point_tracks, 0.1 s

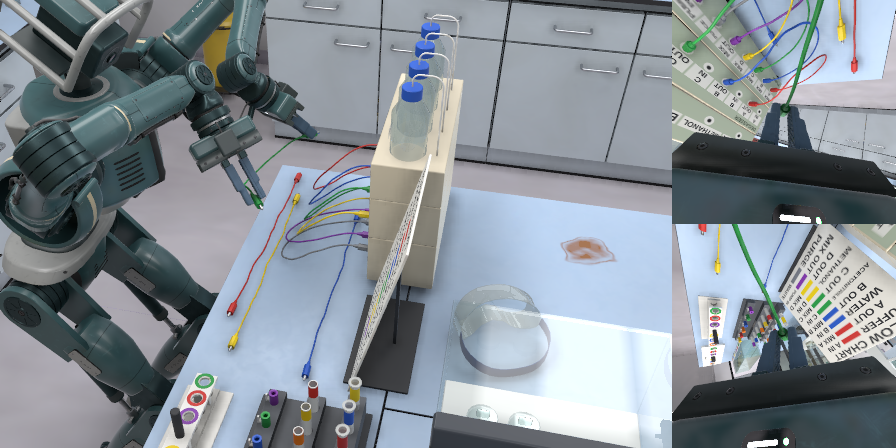R -137 -48 1260, 48 87 13, 85 -49 20, 12. L -59 -193 1569, 62 45 64, -57 -31 76, 12. Base. Camera 1048, 0 -77 -64
0: (217.0, 130.4, 1.245)
1: (244.2, 198.9, 1.256)
2: (261.0, 189.5, 1.263)
10: (267.3, 97.8, 1.492)
11: (302.3, 128.4, 1.581)
12: (310.7, 131.7, 1.557)
base: (0.000, 0.000, 0.000)

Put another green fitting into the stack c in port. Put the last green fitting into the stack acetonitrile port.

0: (222.7, 124.7, 1.250)
1: (260.7, 186.8, 1.271)
2: (270.1, 179.7, 1.276)
10: (271.4, 94.3, 1.498)
11: (310.8, 128.7, 1.571)
12: (314.7, 130.7, 1.554)
